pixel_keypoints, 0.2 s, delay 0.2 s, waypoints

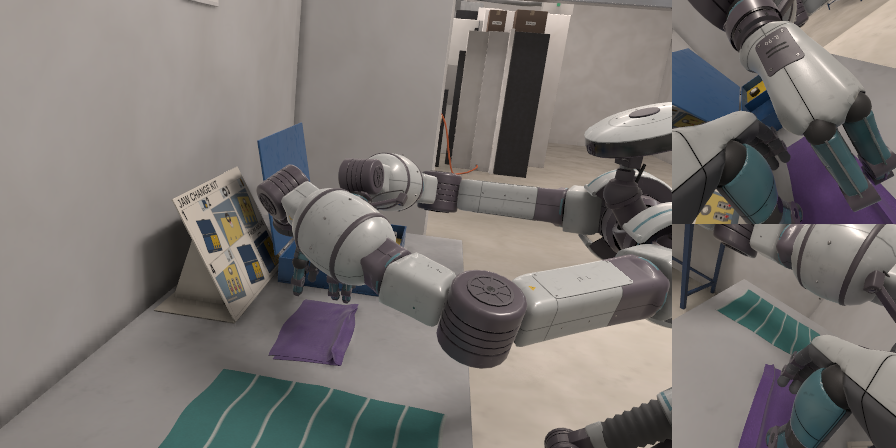R 23 135 1314, -9 96 26, -31 22 -93, 58, tips 21 19 153, 34 97 155, 9 97 154. L -73 122 1334, -8 95 29, -19 27 -94, 58, tips 22 -19 153, 34 -97 154, 9 -97 155. Base. Camera 598, 8 -96 -27

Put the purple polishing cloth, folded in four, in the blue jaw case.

R515519502515590504503608500t500500500i499499500m500500501 L470511503462598500470578504t500500500m500501500 B499500500
